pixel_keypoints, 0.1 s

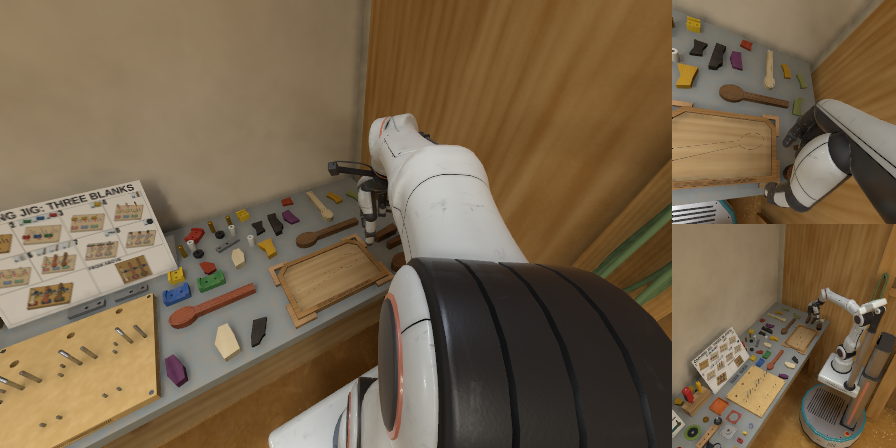R 85 15 710, 0 89 46, -1 -46 89, 44, tips 21 21 177, 21 112 178, 9 62 106, -14 57 94, -30 56 85. Base. Camera 672, 0 -75 -66

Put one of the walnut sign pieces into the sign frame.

R548442508548512517542491521t500498500i500502500m500500500r500500500l500500500 B500500500
